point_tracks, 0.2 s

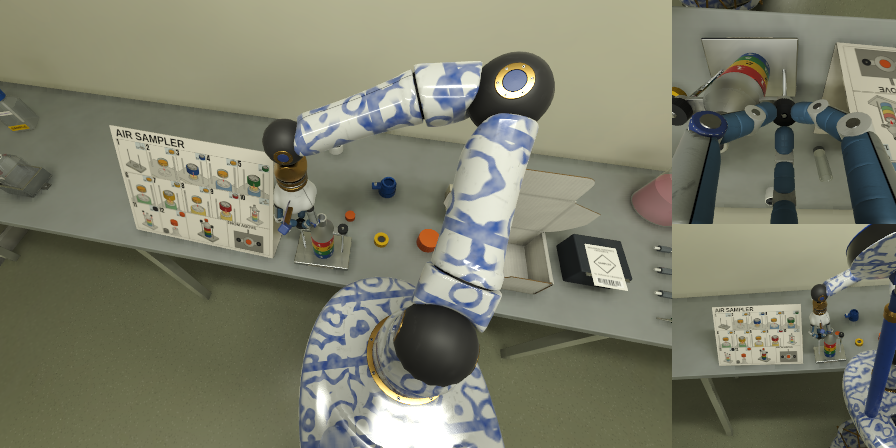R -86 -10 718, -1 50 87, -79 -54 30, 16, tips 0 -16 146, 13 8 146, -14 9 147. Base. Head -6 60. Camera 782, 0 -50 -87
0: (293.3, 188.6, 0.614)
1: (304.7, 222.8, 0.713)
2: (293.3, 214.8, 0.724)
3: (0.000, -0.016, 0.146)
4: (0.013, 0.008, 0.146)
5: (-0.014, 0.009, 0.147)
base: (0.000, 0.000, 0.000)
head: (-0.104, 1.049)

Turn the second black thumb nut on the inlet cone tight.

0: (293.3, 190.0, 0.619)
1: (304.3, 224.4, 0.716)
2: (294.2, 215.2, 0.729)
3: (0.000, -0.016, 0.147)
4: (0.014, 0.008, 0.146)
5: (-0.014, 0.008, 0.147)
